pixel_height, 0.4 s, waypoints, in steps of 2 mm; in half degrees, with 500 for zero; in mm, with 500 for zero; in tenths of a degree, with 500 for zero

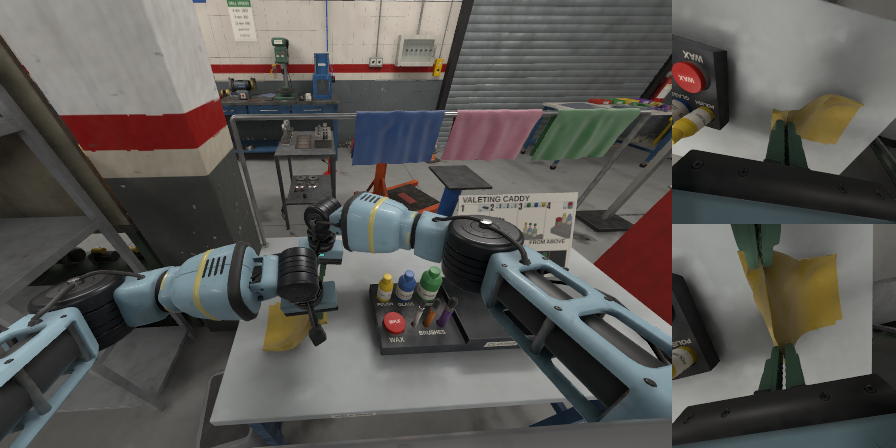R -50 509 406, -11 99 -8, -99 -11 -6, 6. L -44 505 293, 10 97 21, -99 12 -7, 2. Base. Camera 1454, 0 62 79, 100 0 0

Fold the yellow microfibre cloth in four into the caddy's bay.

R314262503500500510499 L312299505501500490501
